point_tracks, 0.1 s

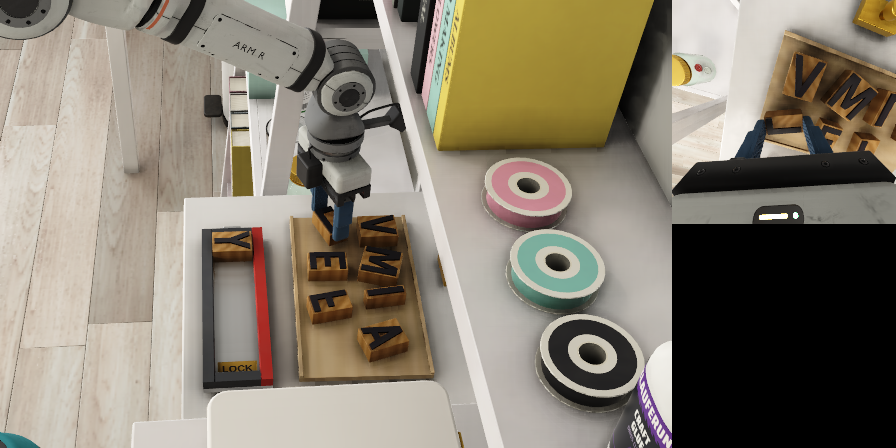R -8 -10 1230, -5 71 70, 47 64 -61, 50. Camera 893, 6 -72 -70
0: (333.7, 146.0, 1.146)
1: (317.0, 199.3, 1.251)
2: (341.5, 232.5, 1.209)

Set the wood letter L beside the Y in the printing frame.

0: (326.5, 135.4, 1.127)
1: (310.4, 193.3, 1.228)
2: (334.2, 220.9, 1.194)
